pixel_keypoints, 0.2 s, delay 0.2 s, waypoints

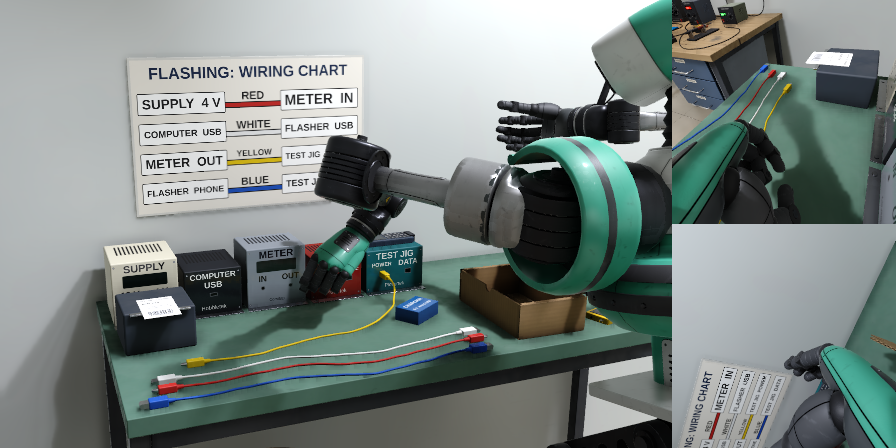R 305 -197 1391, -96 -17 24, 22 16 96, 96, tips 15 -12 123, 21 106 124, 4 106 125, -13 107 122, -28 104 102. L -49 121 1412, -44 80 40, 43 -21 88, 6, tips 17 -32 106, 18 -62 108, 7 -44 74, -10 -41 65, -21 -39 59. Base. Camera 527, 0 -97 -25

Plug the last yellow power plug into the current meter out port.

R734349500666321500666349500 L469534454439615447435624440t500500500i500499500m500500499r500500500l501500500 B500500500
